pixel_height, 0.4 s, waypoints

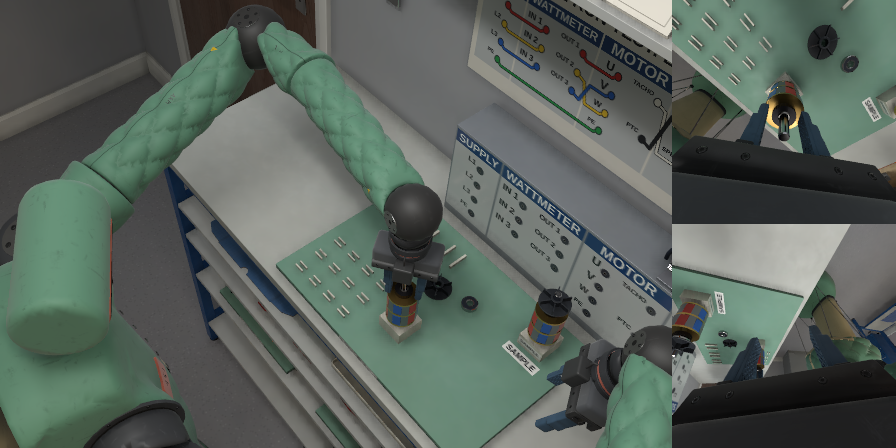R 310 1035 493, -42 89 17, -38 0 -93, 68. L 113 1106 738, 0 100 1, 96 0 -29, 42. Camera 1246, 0 78 62, 100 0 0

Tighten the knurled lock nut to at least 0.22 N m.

R551400211 L403287140500403500500
